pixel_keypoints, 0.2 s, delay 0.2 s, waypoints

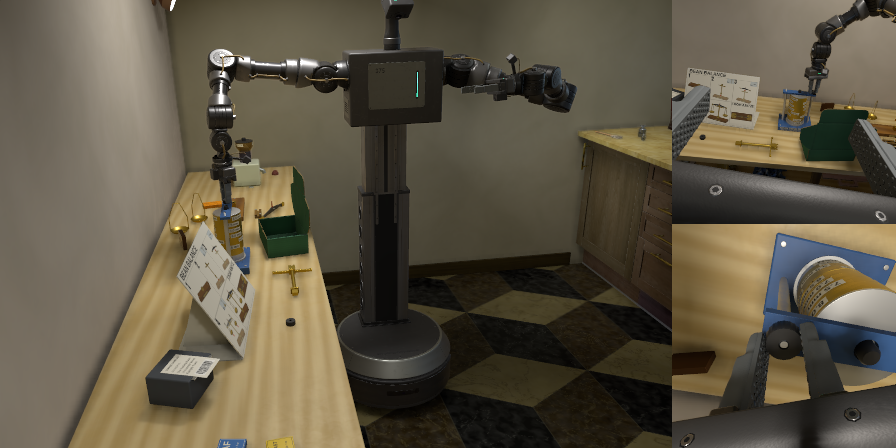R -388 -90 2043, 3 94 34, 53 28 -80, 26. L 434 -430 1848, -98 14 -10, -13 -22 97, 110. Base. Camera 1637, -3 -94 -35

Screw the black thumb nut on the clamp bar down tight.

R387412500387457503393464498 L669292500 B500500500
